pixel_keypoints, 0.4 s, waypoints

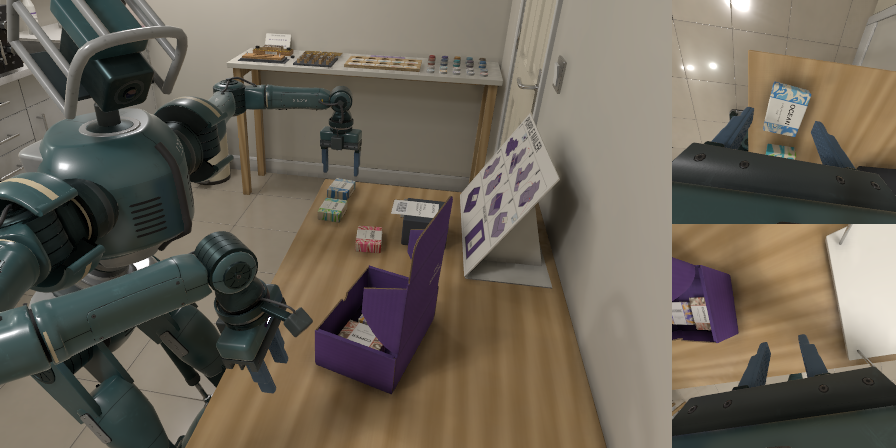R -89 208 755, 20 78 59, -27 63 -73, 40. L 14 -158 1543, 0 87 49, 96 14 -26, 81. Base. Camera 706, 1 -87 -50

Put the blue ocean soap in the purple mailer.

R412631500 L505388515521449514489442516
